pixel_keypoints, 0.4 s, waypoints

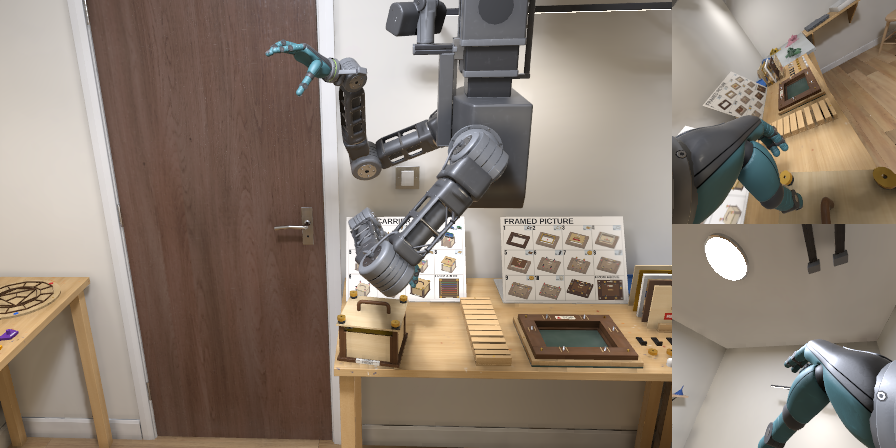R -121 -382 1490, -60 59 -54, -51 -81 -31, 96, tips 15 -12 123, 21 106 124, 4 106 125, -13 107 122. L 189 177 1764, 1 94 35, -97 10 -22, 63, tips 15 -8 125, 24 -87 126, 6 -87 125, -10 -40 66. Base. Camera 992, -3 -94 -35

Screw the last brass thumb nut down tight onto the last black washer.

R481241500t500500500 L557538473540602463572587485t500521498i500481499m500481500r500500500 B500500500
